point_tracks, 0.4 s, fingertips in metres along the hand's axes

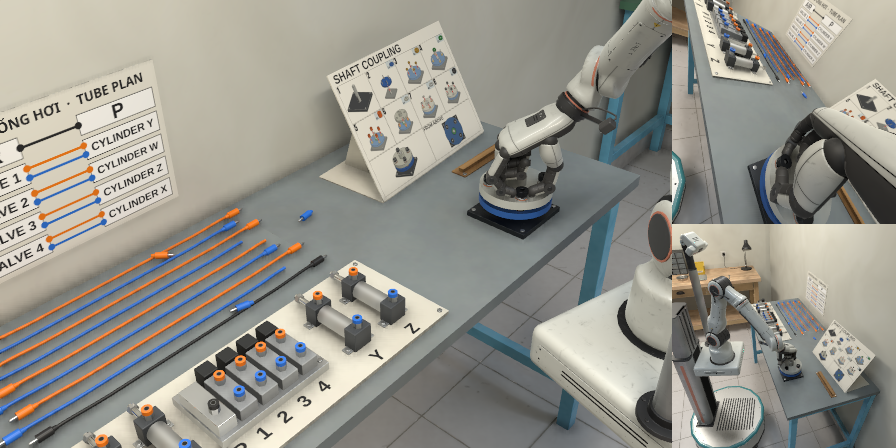R 373 -56 1493, 4 83 56, -100 -1 8, 8, tips 24 44 154, 26 85 156, 9 63 99, -14 59 89, -30 58 80. Base. Camera 880, -4 -83 -56
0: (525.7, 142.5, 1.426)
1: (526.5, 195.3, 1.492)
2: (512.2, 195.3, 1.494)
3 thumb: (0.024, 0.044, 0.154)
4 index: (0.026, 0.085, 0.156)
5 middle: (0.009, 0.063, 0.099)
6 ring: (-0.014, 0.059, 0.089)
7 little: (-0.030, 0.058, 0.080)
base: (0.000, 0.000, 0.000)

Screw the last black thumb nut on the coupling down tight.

0: (525.9, 142.9, 1.425)
1: (528.6, 195.7, 1.491)
2: (510.5, 195.6, 1.494)
3 thumb: (0.025, 0.039, 0.154)
4 index: (0.026, 0.090, 0.156)
6 ring: (-0.014, 0.059, 0.088)
7 little: (-0.030, 0.058, 0.079)
